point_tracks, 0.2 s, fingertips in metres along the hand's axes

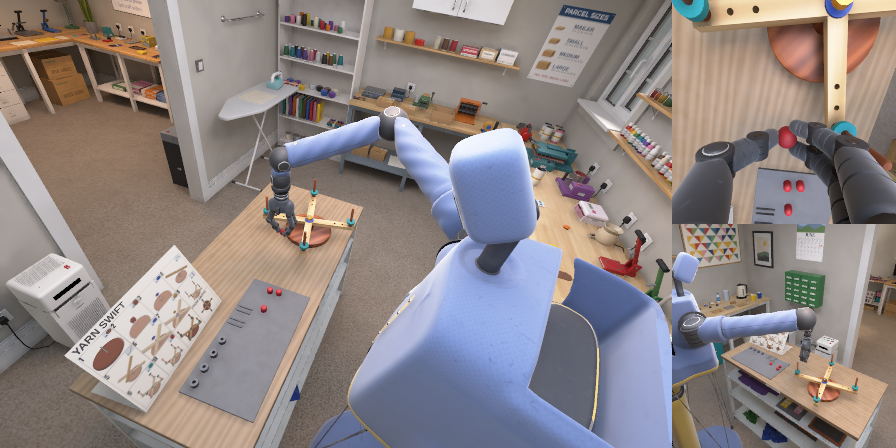R -240 25 1355, -10 76 65, 97 21 -9, 11, tips 0 -17 176, 15 16 177, -15 17 178. Base. Camera 1093, 13 -75 -65
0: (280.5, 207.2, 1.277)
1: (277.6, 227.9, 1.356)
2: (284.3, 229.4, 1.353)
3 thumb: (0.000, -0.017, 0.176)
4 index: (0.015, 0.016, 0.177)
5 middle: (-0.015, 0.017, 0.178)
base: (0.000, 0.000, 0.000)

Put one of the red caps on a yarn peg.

0: (284.8, 198.1, 1.311)
1: (282.8, 218.9, 1.389)
2: (287.1, 219.8, 1.388)
3 thumb: (0.000, 0.010, 0.161)
4 index: (0.015, -0.006, 0.167)
5 middle: (-0.015, -0.007, 0.168)
